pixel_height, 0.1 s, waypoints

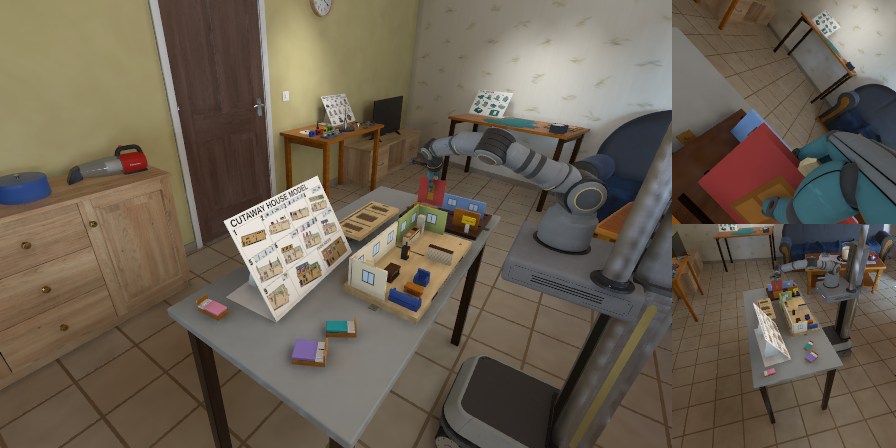R 413 504 1327, 0 100 0, 59 0 81, 4, tips 13 32 104, 20 49 105, 5 49 105. Base. Camera 637, 1 46 89, 100 -2 0

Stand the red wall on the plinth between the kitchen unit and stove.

R432177178500499500496t501512496i499496498m500495498 B500499500
